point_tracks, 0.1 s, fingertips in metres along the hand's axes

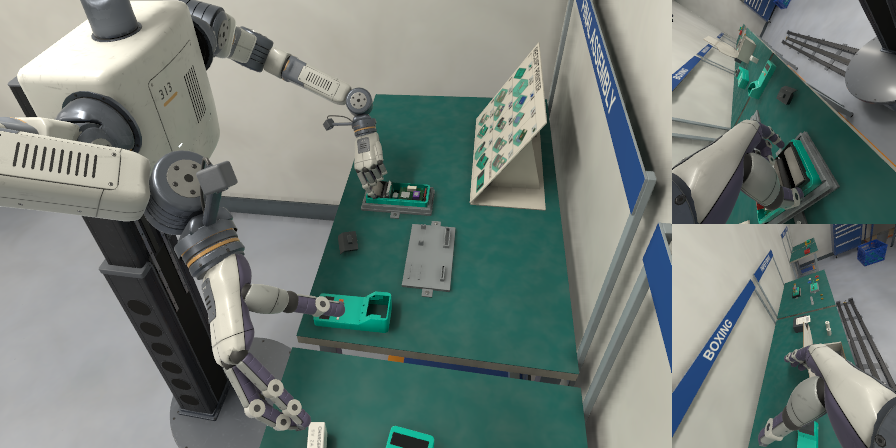R -20 137 533, 86 46 22, -30 81 -50, 96, tips 15 -12 123, 21 106 124, 4 106 125, -13 107 122, -28 104 102. L 107 -107 1446, 42 71 56, 22 -68 70, 44, tips 15 -7 124, 15 -87 125, 6 -43 71, -10 -42 61, -21 -39 56. Camera 961, -9 -73 -68
0: (205.7, 309.0, 0.507)
1: (333.0, 307.9, 0.562)
2: (295.6, 417.0, 0.504)
3 thumb: (0.015, -0.012, 0.123)
4 index: (0.021, 0.106, 0.124)
5 middle: (0.004, 0.106, 0.125)
6 ring: (-0.013, 0.107, 0.122)
7 little: (-0.028, 0.104, 0.102)
10: (357.1, 148.7, 1.378)
11: (376.4, 176.4, 1.468)
12: (372.5, 191.2, 1.423)
13 thumb: (0.015, -0.007, 0.124)
14 index: (0.015, -0.087, 0.125)
15 middle: (0.006, -0.043, 0.071)
16 ring: (-0.010, -0.042, 0.061)
17 little: (-0.021, -0.039, 0.056)

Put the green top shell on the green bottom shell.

10: (357.1, 148.5, 1.378)
11: (376.4, 176.3, 1.467)
12: (372.5, 191.0, 1.423)
13 thumb: (0.015, -0.006, 0.124)
14 index: (0.015, -0.086, 0.125)
15 middle: (0.006, -0.044, 0.074)
16 ring: (-0.010, -0.039, 0.064)
17 little: (-0.021, -0.039, 0.057)
